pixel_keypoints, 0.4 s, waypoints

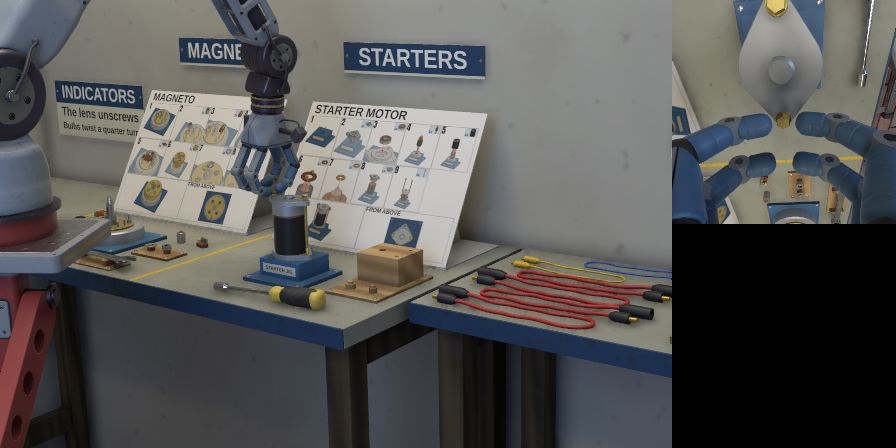R -127 -56 2017, -4 95 31, -66 21 -73, 17, tips 18 -16 131, 18 17 131, -18 14 130, -18 -15 130. Base. Camera 573, -4 -97 -24

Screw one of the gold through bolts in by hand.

R430355499431450498423456498t501500500i500500500m500501500r500499501 B500500500
